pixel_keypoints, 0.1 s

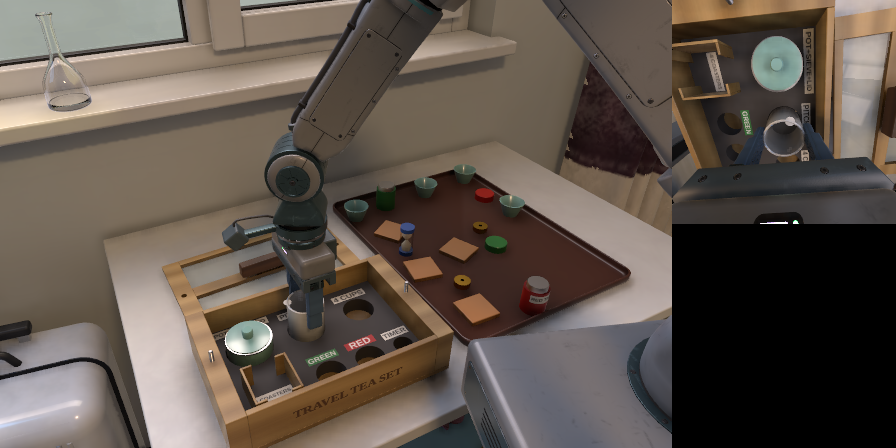R -44 118 764, 1 84 55, -45 -48 75, 53. Base. Camera 594, -1 -84 -55

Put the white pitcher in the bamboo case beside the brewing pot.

R465529509478651513460611504 B500500500
